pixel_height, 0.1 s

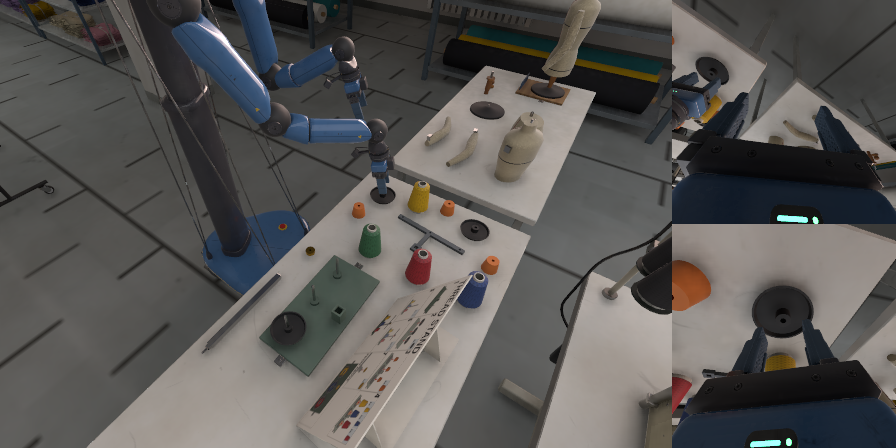R 164 828 953, 20 98 -5, 24 0 97, 50. L 86 659 1184, 30 95 -5, 16 0 99, 94. Base. Camera 884, -1 74 68, 100 1 0

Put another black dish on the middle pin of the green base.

R383185050 B500500500
